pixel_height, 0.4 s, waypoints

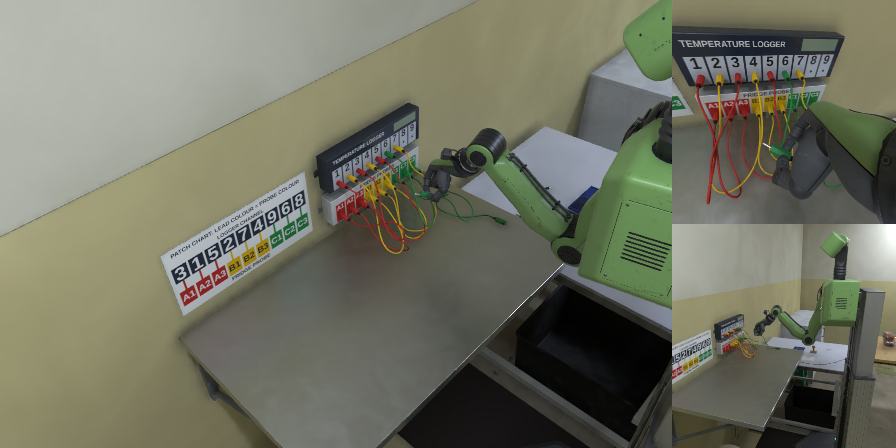R 153 868 1097, -41 90 -16, -18 10 98, 1, tips 19 35 107, 18 57 108, 7 46 62, -11 44 55. Base. Camera 1030, -5 65 76, 100 8 0

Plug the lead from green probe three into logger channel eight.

R431239096513452489499t501511495i502489493m500499499r500500500
